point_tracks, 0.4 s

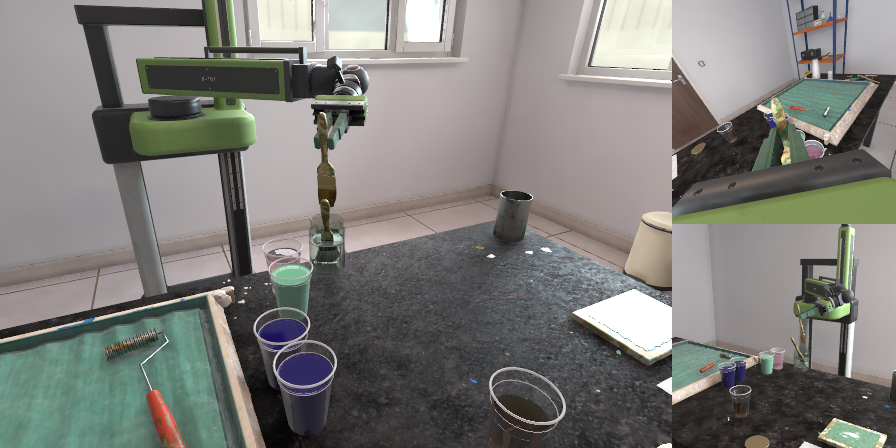R -20 -159 743, -24 69 -68, -96 -10 24, 16. Camera 445, 0 -91 -42
0: (339.2, 109.2, 0.825)
1: (333.4, 140.2, 0.739)
2: (315.5, 139.4, 0.748)

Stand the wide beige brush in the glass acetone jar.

0: (339.0, 131.1, 0.844)
1: (332.6, 164.3, 0.759)
2: (316.8, 163.3, 0.767)
